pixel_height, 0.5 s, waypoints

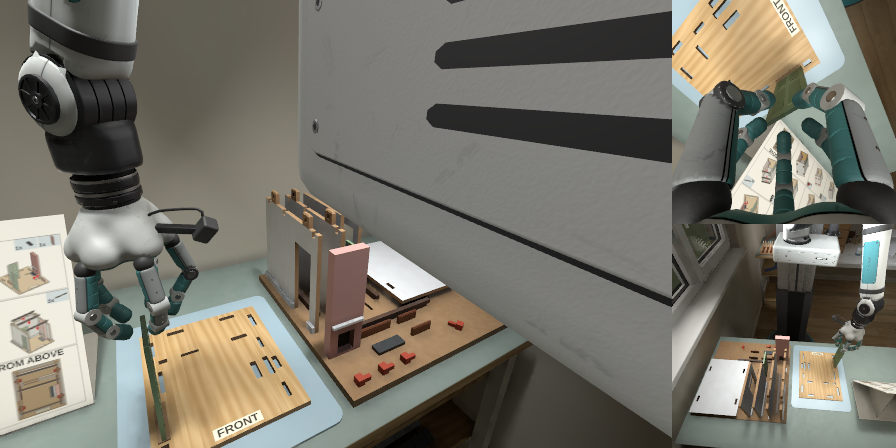R -224 266 346, 5 100 5, -85 7 -52, 41, tips 0 -28 146, 26 -9 147, 17 23 146, -16 23 146, -26 -9 147. Base. Camera 469, 2 36 93, 100 -5 0

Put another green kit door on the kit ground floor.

R194218308498500501500t500501500i500500500m500500500r500499500l500500500 B500500500
